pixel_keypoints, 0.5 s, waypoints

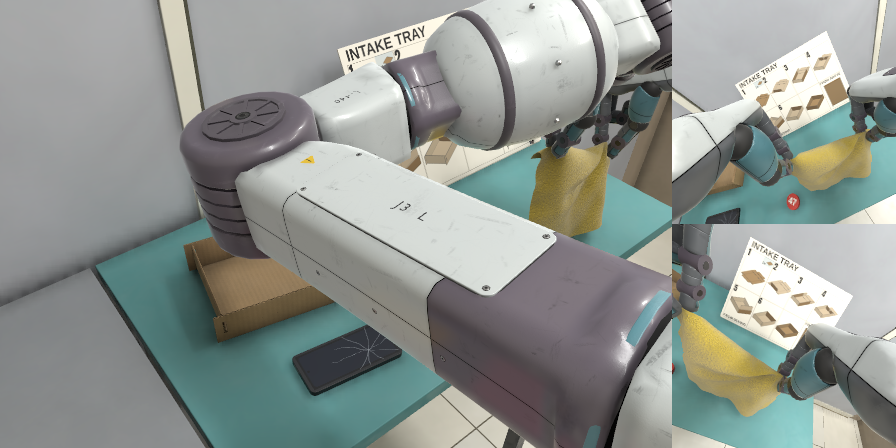R 441 -129 993, -9 80 59, -56 -53 63, 0, tips 19 50 154, 31 64 155, 9 56 79. L 303 -119 867, 9 72 69, 58 52 -62, 0, tips 21 -41 152, 28 -58 153, 9 -56 78. Base. Camera 710, -1 -76 -65

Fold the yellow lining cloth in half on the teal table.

R762253544744359539732350542t504518494i498481492m500500500 L690216539684334536674326535t502485496i500513495m500500500 B500500500
